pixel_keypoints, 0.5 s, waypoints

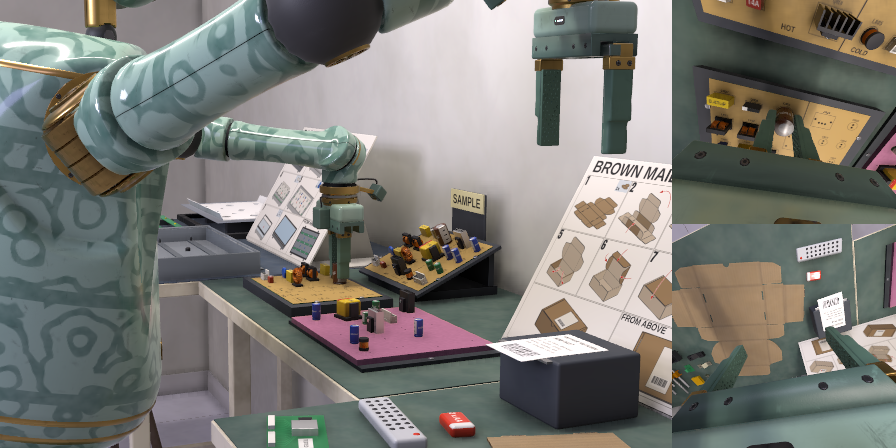R 228 -82 935, 0 99 14, -28 -14 95, 110. L 6 81 1761, 0 99 15, 38 13 -91, 23. Base. Camera 374, 0 -99 -14

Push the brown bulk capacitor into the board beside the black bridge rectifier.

R745173501 L502467500509571496497563504 B500500500
